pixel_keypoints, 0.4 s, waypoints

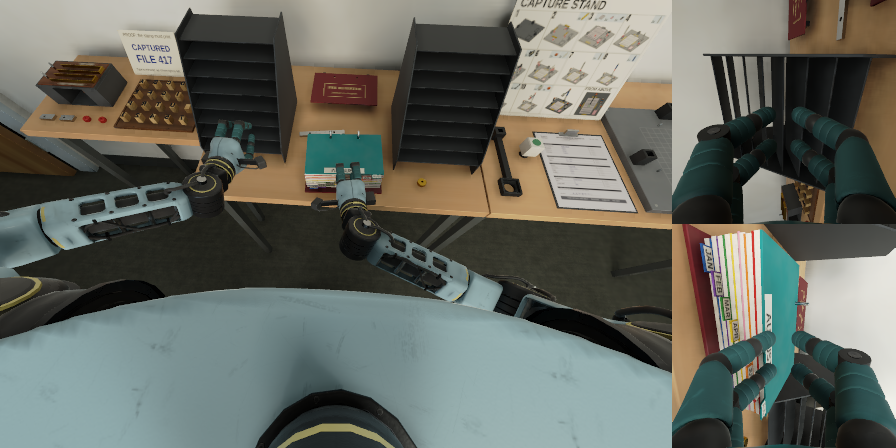R 25 -133 613, -9 -73 68, -3 -68 -73, 14, tips 19 -15 131, 19 15 131, -19 15 131, -19 -15 131. L -233 -227 591, 8 -78 62, -2 62 79, 14, tips 19 15 131, 19 -15 131, -19 -15 131, -19 15 131. Base. Head 4 67. Camera 615, 0 -39 -92

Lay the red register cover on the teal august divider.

R536467427527423432529402414t500500500i500500500m500500500r500500500 L388407500409374505404351495t500504500i500497500m500497500r500504500
